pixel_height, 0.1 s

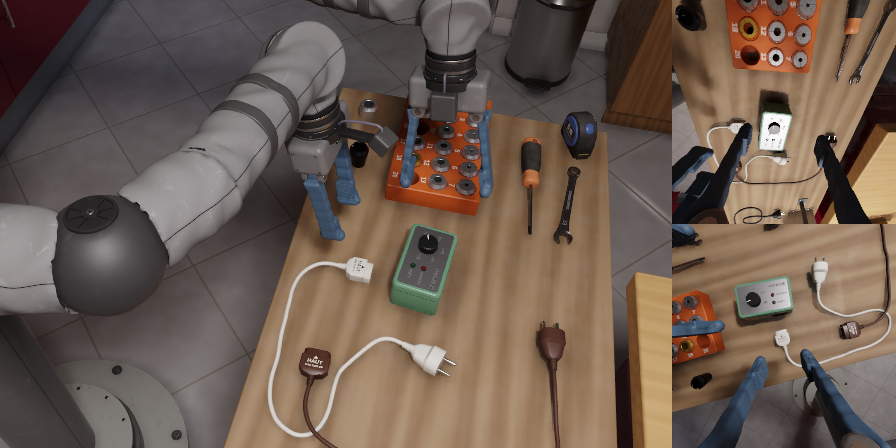R 28 745 610, 21 98 -7, -33 0 -94, 52. L 178 723 655, 10 96 -26, 94 -17 -29, 96. Camera 880, 2 78 62, 100 -3 0

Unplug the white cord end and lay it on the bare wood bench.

done
